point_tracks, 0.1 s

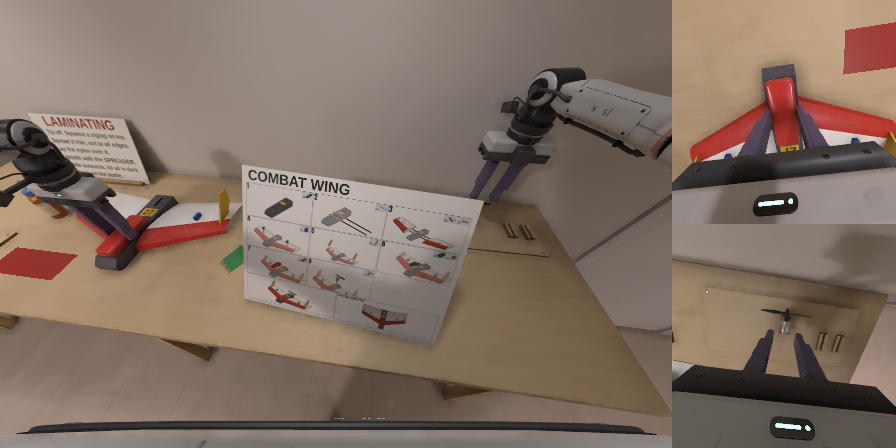R 398 -76 601, 0 66 75, 99 10 -9, 39. L -559 23 583, 0 66 75, -99 -9 8, 45. Base. Head 0 49. Camera 506, 0 -66 -75
0: (509.1, 155.0, 0.511)
1: (471.7, 193.8, 0.604)
2: (494.7, 195.7, 0.599)
10: (80.8, 197.5, 0.493)
11: (108.4, 230.7, 0.585)
12: (131.4, 233.1, 0.580)
base: (0.000, 0.000, 0.000)
head: (0.001, 0.849)

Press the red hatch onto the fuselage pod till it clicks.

0: (508.9, 155.0, 0.512)
1: (471.6, 193.7, 0.604)
2: (494.5, 195.7, 0.599)
10: (81.6, 198.1, 0.494)
11: (110.8, 231.4, 0.586)
12: (130.2, 233.4, 0.582)
head: (-0.001, 0.848)
